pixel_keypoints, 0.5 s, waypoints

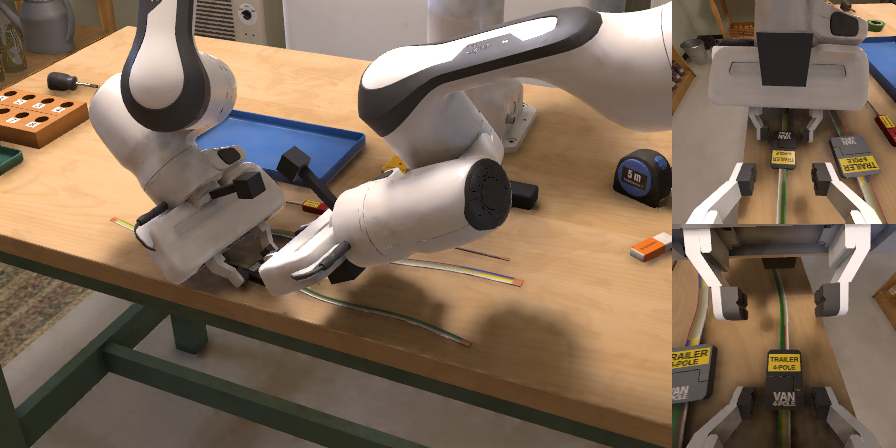R -103 48 1106, 66 75 -5, -58 46 -68, 48. L -52 26 1050, -71 19 67, 54 -47 70, 48. Camera 637, -4 -85 -53

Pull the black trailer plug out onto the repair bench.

R355445498423546484412558513 L528504503
